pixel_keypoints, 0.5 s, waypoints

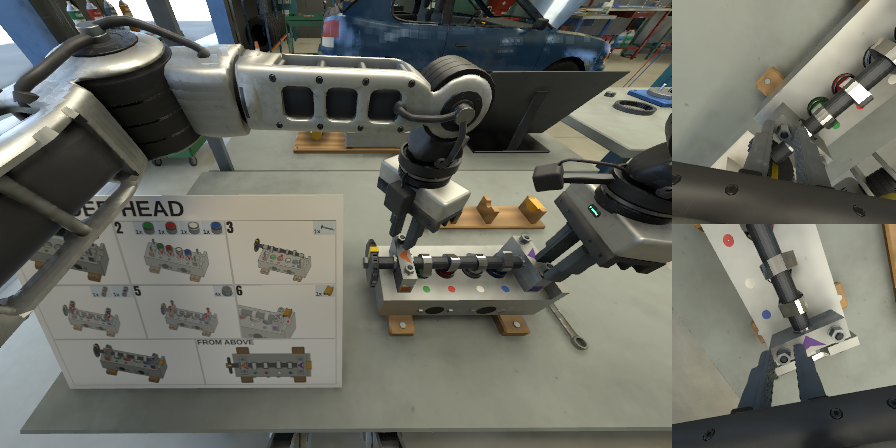R 322 61 334, -1 68 73, 20 -72 67, 22. L 111 19 373, 1 68 73, 53 62 -58, 22. Base. Head 0 47. Camera 432, 0 -68 -73

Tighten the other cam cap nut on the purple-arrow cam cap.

R789469502731570518697549482 L586425499578513539553518461 B500500500
